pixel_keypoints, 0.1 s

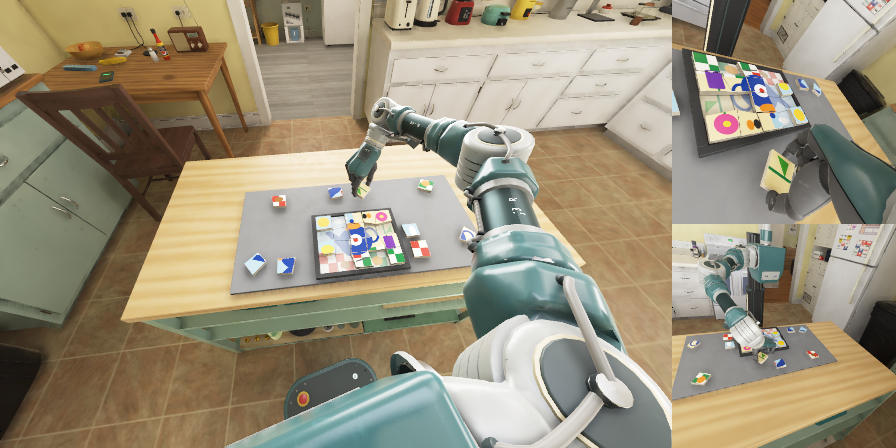R 83 -114 721, 0 57 82, -68 60 -42, 29, tips 15 16 124, 15 77 125, 6 44 64, -9 40 57, -21 40 52. Base. Camera 576, 0 -58 -81

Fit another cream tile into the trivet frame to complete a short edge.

R531407482529447483527458485t500508499i501493499m500501498r499501499l500500500 B500500500
